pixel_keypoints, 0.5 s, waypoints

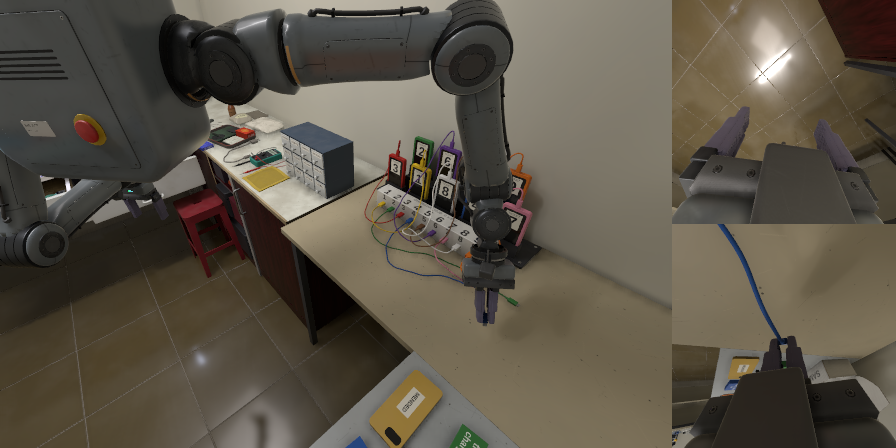R 325 199 671, 4 98 19, 96 1 -28, 11. L -630 -34 1045, 5 78 62, 98 7 -18, 94. Base. Camera 672, -5 -78 -62

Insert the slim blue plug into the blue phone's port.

R632447554625508619634510618 L299438500 B500500500
